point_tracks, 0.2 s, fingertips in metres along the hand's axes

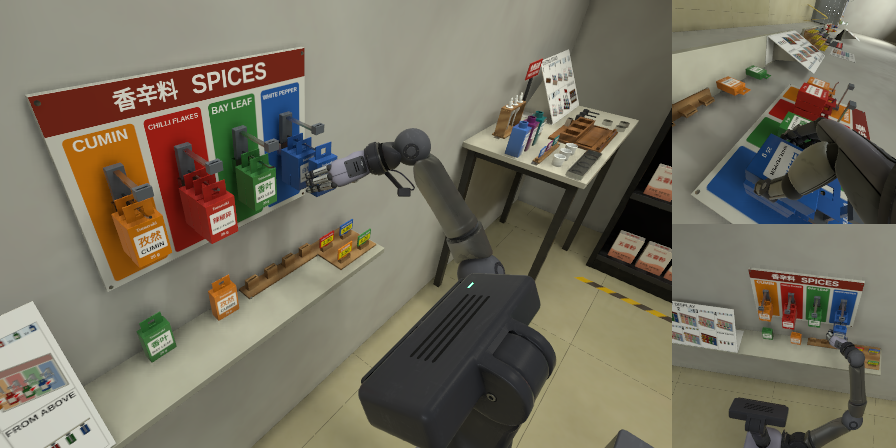R -23 -90 844, -55 6 83, -77 34 -54, 58, tips 13 5 105, 17 80 107, 3 72 105, -10 74 102. Base. Camera 1522, 4 -81 -58
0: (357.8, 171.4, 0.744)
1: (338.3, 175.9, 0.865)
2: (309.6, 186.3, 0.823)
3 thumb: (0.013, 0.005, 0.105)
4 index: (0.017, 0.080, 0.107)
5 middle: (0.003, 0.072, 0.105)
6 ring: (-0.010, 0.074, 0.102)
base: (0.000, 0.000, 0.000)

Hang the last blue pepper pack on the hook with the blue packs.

0: (357.7, 170.6, 0.744)
1: (335.9, 176.0, 0.861)
2: (312.4, 184.5, 0.827)
3 thumb: (0.012, 0.013, 0.105)
5 middle: (0.004, 0.067, 0.105)
6 ring: (-0.010, 0.072, 0.102)
